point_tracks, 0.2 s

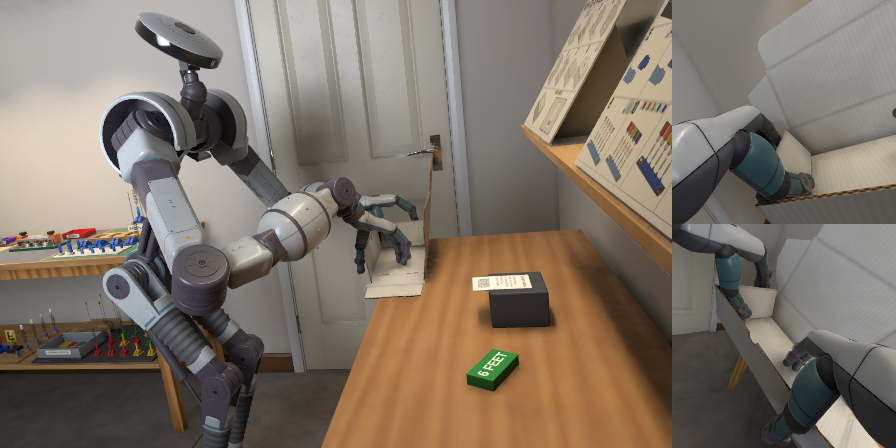R 128 108 1537, 12 96 27, 94 -20 29, 102, tips 21 -4 153, 30 118 155, 6 119 154. L 214 20 1728, 59 80 8, -81 59 3, 56, tips 47 -19 153, 25 -100 154, 6 -91 153. Base. Camera 495, -13 -96 -23
0: (376.0, 220.7, 1.505)
1: (360.4, 266.4, 1.519)
2: (400.0, 256.7, 1.555)
3: (0.021, -0.004, 0.153)
4: (0.030, 0.118, 0.155)
5: (0.006, 0.119, 0.154)
10: (380.5, 198.7, 1.718)
11: (392.9, 236.4, 1.729)
12: (412.5, 222.2, 1.726)
13: (0.047, -0.019, 0.153)
14: (0.025, -0.100, 0.154)
15: (0.006, -0.091, 0.153)
base: (0.000, 0.000, 0.000)

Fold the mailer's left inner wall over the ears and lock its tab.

0: (381.6, 226.6, 1.506)
1: (362.4, 269.4, 1.523)
2: (397.3, 265.4, 1.557)
3: (0.020, -0.001, 0.154)
5: (0.006, 0.109, 0.157)
10: (380.4, 201.6, 1.712)
11: (395.4, 237.5, 1.728)
12: (410.8, 225.5, 1.728)
13: (0.023, -0.031, 0.152)
14: (0.029, -0.087, 0.153)
